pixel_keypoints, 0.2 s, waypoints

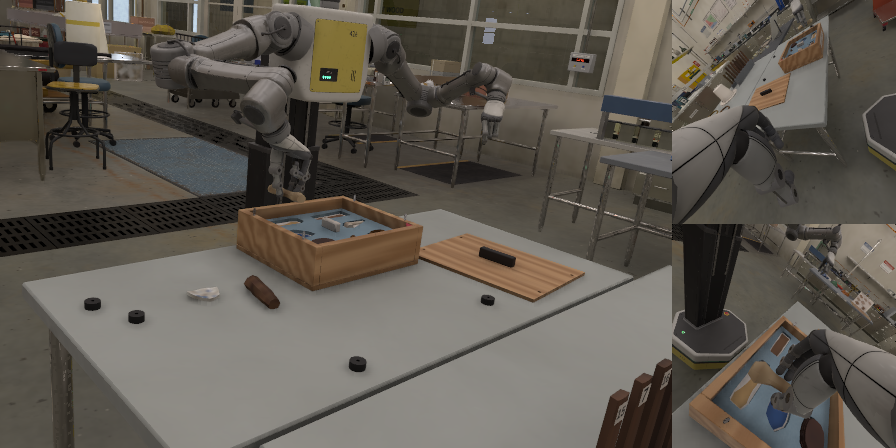R -116 -80 1442, -11 95 30, 66 -16 73, 27, tips 15 29 134, 25 73 135, 7 72 136, -11 47 60. L 513 -282 2136, -10 95 30, 22 -27 94, 23, tips 15 -24 123, 17 -78 124, 7 -47 80, -11 -43 71. Base. Camera 529, 10 -95 -30

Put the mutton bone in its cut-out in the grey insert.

R454372506444447511456446499t498518495i499491498m500491497r500500500 L652326500646376502646379498t500500500i500500500m500500500r500500500 B500500500
